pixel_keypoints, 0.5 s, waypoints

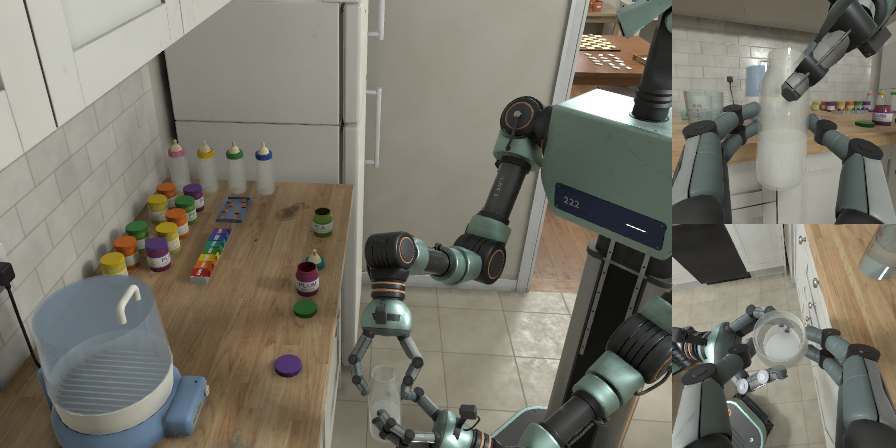R 80 277 986, -7 97 -21, -98 -3 18, 48, tips 0 -36 145, 12 29 146, -12 29 146. L 90 312 996, -90 -42 9, 29 -44 85, 48, tips 0 32 145, 12 -33 146, -12 -32 146. Camera 1753, 0 -86 -51

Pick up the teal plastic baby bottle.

R550635500568744499524739500t500496500i500504500m500504500 L615816500554753494548786507t500477493i500520495m500520495
